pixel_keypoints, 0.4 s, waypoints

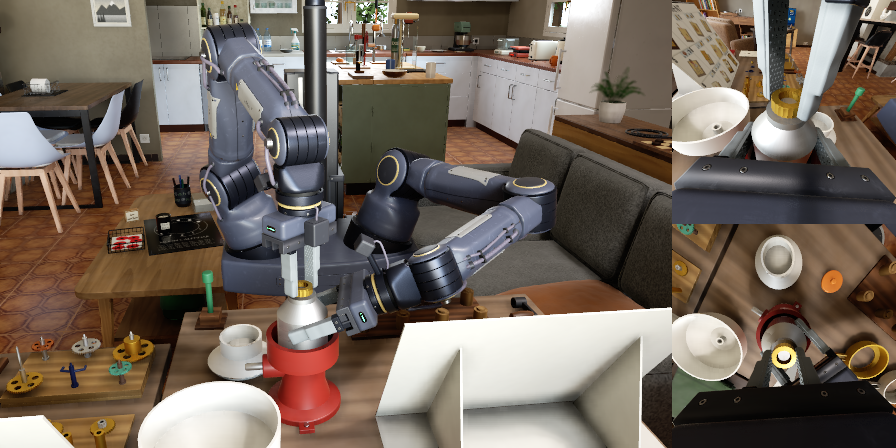R -53 91 852, 0 93 36, 67 -26 69, 33. L -55 153 876, -91 35 20, 7 -36 93, 79. Base. Camera 614, 0 -93 -36

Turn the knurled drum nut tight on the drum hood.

R463479500449598495479576505 L534606501468622496461666506 B500500500
